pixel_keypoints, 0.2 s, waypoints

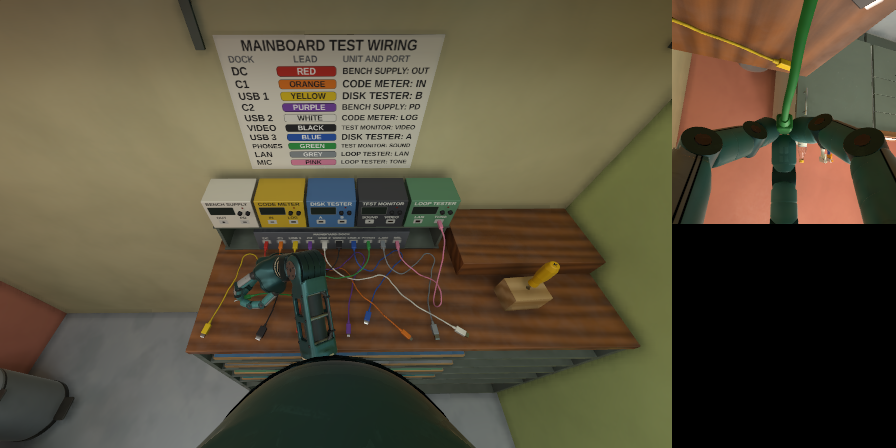R -237 184 673, -76 57 32, 2 50 -86, 3, tips 0 -13 152, 12 7 152, -3 2 148. Base. Head 0 50. Camera 763, 0 -64 -77

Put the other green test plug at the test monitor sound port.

R458569434423594451421602459t500512494i485491491m505497496 B500500500 E500499
